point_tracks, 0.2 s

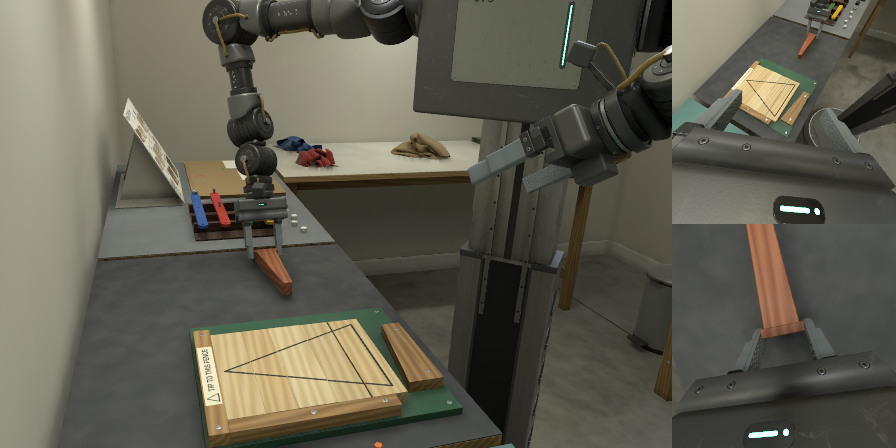R -160 64 1288, 10 99 -6, -94 7 -34, 53. L 206 -55 683, -64 36 68, 74 4 67, 110. Base. Camera 1361, 4 -95 -32
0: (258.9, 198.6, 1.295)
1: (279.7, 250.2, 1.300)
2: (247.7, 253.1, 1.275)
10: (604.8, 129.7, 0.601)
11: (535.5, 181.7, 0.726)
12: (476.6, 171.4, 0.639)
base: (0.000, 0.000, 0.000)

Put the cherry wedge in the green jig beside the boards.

0: (257.8, 189.6, 1.280)
1: (276.6, 242.1, 1.283)
2: (248.5, 244.4, 1.262)
10: (605.4, 129.7, 0.601)
11: (535.9, 181.6, 0.726)
12: (477.2, 171.3, 0.639)
